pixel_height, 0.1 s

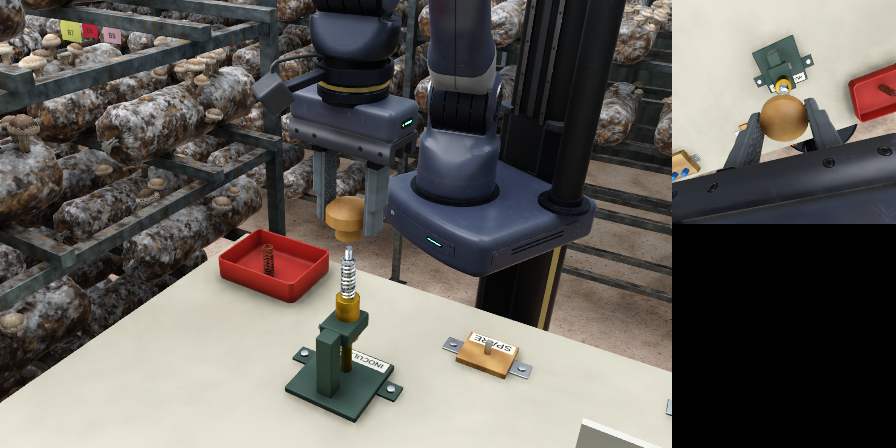R 15 282 527, -1 100 1, -81 -1 59, 45. Camera 492, 0 49 87, 100 -1 0

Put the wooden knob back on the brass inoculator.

R348220201500500500490
